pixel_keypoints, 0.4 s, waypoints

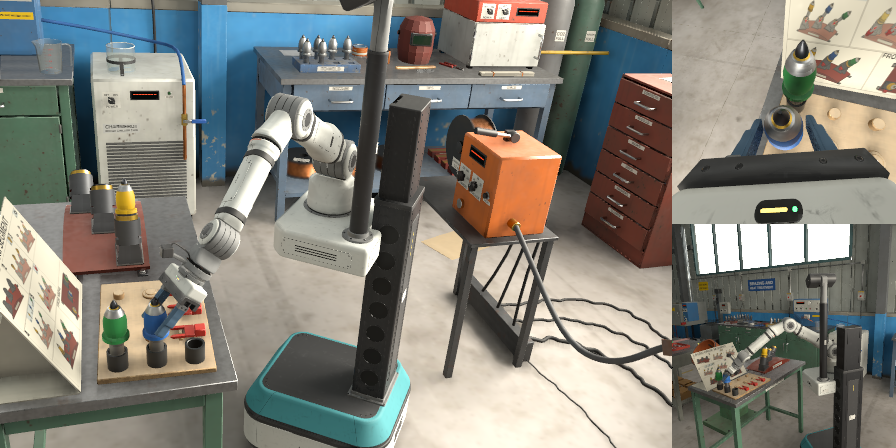R -385 210 1462, -61 79 -3, -58 -42 70, 61. Base. Camera 999, 8 -89 -45

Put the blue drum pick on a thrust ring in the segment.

R354579500324655506315636493 B501500500
